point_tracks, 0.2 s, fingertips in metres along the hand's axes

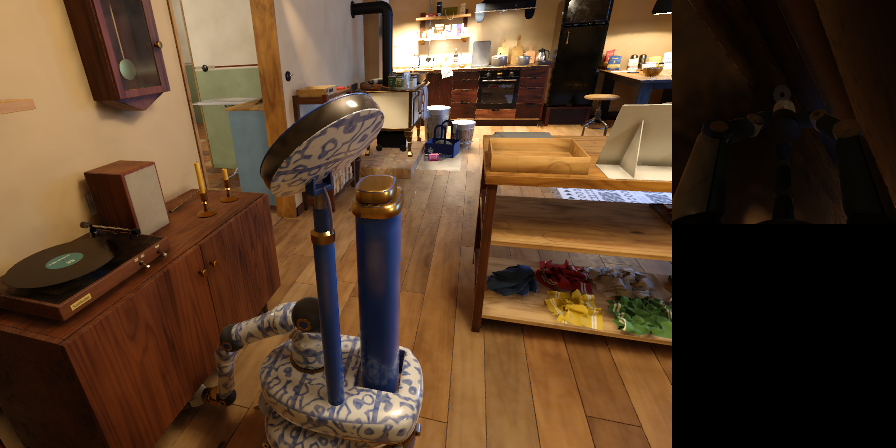R -666 711 1617, -93 11 35, 12 -80 58, 33, tips 0 -24 146, 20 12 145, -23 12 147. Base. Camera 1332, -6 -91 -42
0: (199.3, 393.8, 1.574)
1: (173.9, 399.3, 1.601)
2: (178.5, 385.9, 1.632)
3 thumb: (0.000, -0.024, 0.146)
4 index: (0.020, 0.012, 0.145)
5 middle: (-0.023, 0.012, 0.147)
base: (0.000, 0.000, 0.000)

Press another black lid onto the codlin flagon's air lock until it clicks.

0: (199.3, 393.8, 1.574)
1: (174.6, 397.3, 1.606)
2: (177.9, 387.8, 1.628)
3 thumb: (0.000, -0.008, 0.139)
4 index: (0.001, 0.001, 0.135)
5 middle: (-0.003, 0.002, 0.137)
base: (0.001, 0.000, 0.000)
